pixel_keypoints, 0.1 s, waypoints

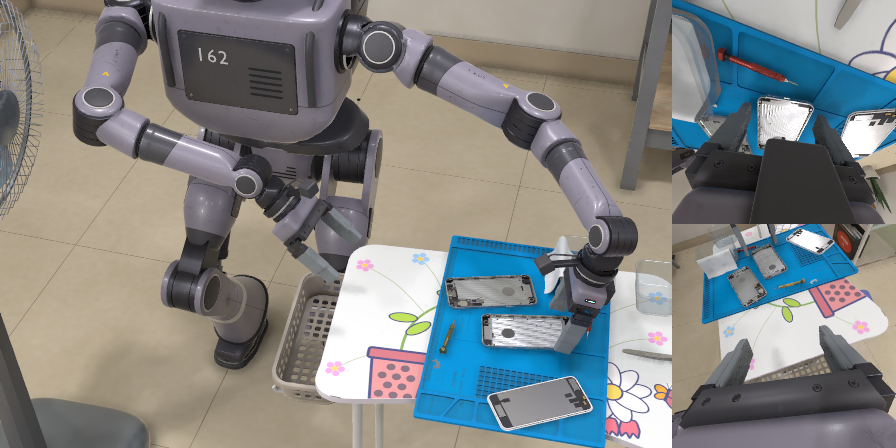R 9 55 1773, 74 65 18, -37 62 -69, 94. L 385 171 1741, -25 73 64, -9 64 -76, 90. Camera 1293, -2 -76 -65

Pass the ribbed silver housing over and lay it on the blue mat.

R453478500516515500492577500 L756536483730646483724579484
